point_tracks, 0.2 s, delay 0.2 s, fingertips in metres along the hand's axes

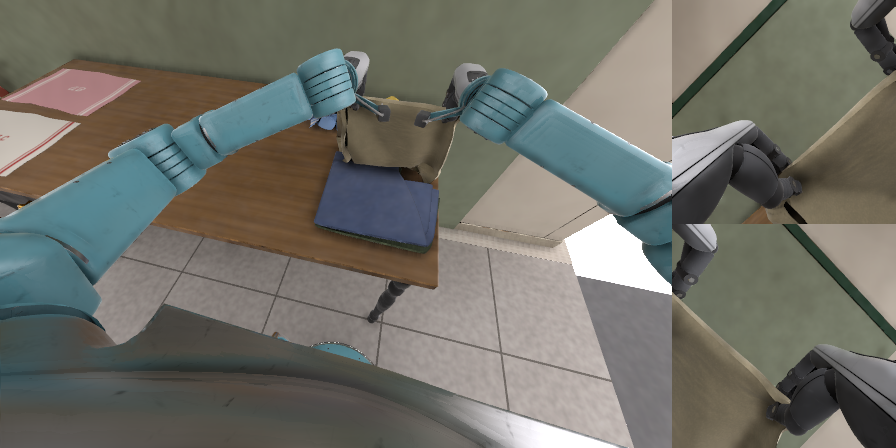R 240 -246 482, 13 3 99, 21 -98 1, 0, tips 15 28 123, 21 43 123, 4 44 124. L 48 -287 507, 13 3 99, -20 98 -1, 2, tips 15 -29 124, 21 -45 124, 5 -46 125. Base. Head 15 58. Camera 1292, 0 -53 -85
0: (474.1, 68.3, 0.363)
1: (445.8, 113.0, 0.482)
2: (447.8, 103.8, 0.482)
3 thumb: (0.015, 0.028, 0.123)
4 index: (0.021, 0.043, 0.123)
5 middle: (0.004, 0.044, 0.124)
10: (354.1, 55.2, 0.388)
11: (355.4, 101.0, 0.507)
12: (357.3, 91.7, 0.507)
13 thumb: (0.015, -0.029, 0.124)
14 index: (0.021, -0.045, 0.124)
15 middle: (0.005, -0.046, 0.125)
base: (0.000, 0.000, 0.000)
head: (0.262, 1.013)

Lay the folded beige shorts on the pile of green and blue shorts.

0: (467.6, 95.1, 0.368)
1: (441.3, 131.0, 0.487)
2: (443.3, 121.9, 0.487)
3 thumb: (0.019, 0.064, 0.108)
4 index: (0.017, 0.023, 0.111)
5 middle: (0.005, 0.034, 0.117)
10: (349.9, 80.5, 0.393)
11: (352.2, 118.0, 0.513)
12: (354.0, 109.4, 0.512)
13 thumb: (0.020, -0.069, 0.106)
14 index: (0.017, -0.022, 0.110)
15 middle: (0.005, -0.034, 0.118)
